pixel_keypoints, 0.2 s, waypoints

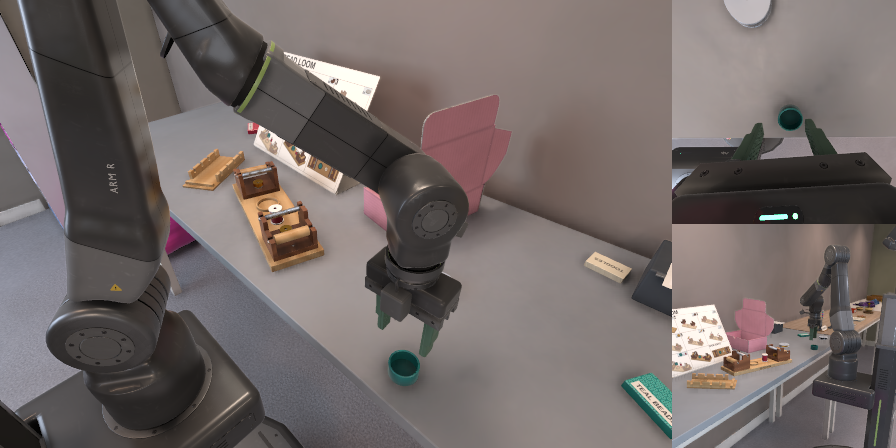R 97 154 519, 3 80 60, 75 38 -54, 59. Base. Camera 514, -3 -80 -59

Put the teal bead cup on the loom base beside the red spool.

R576602508546665506592712505 B500501500
